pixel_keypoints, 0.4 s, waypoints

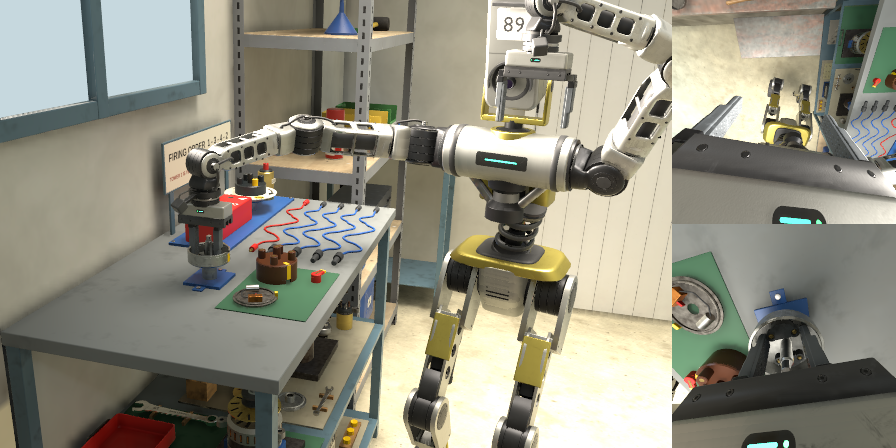R -293 67 1504, -3 95 30, -96 -11 24, 43. L 366 -198 1246, -3 95 31, -86 -18 48, 110. Base. Camera 1455, 3 -95 -31

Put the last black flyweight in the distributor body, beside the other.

R369467500386546499355539501 L701242500
